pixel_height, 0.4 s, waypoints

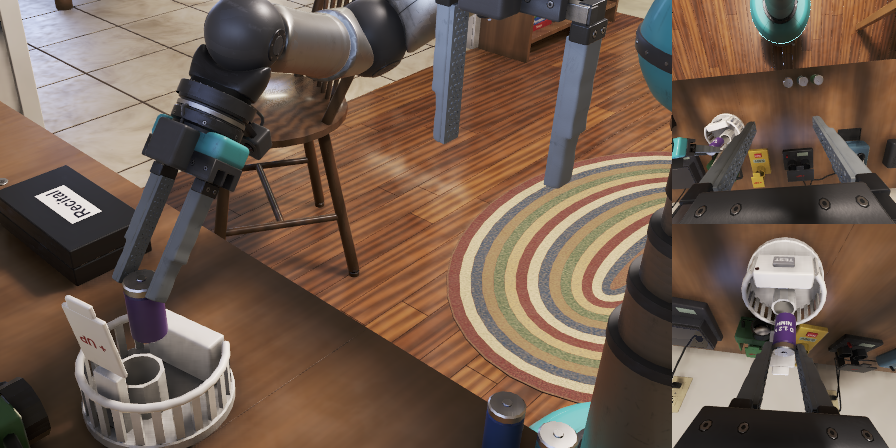R -166 416 565, -38 77 -51, 80 0 -60, 32. L 111 251 493, 0 100 0, 71 0 -70, 80. Camera 564, 0 54 84, 100 0 0

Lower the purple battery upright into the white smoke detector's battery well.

R136278147500501501468 L500143313
